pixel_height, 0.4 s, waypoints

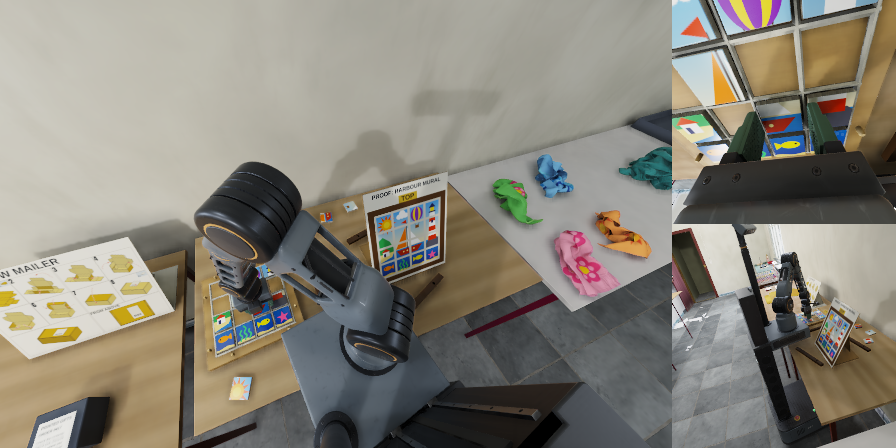R -238 709 226, 0 100 0, 91 0 40, 54. Base. Camera 753, 0 80 60, 100 0 0

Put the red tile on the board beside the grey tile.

R292263061501514500508 B500500500
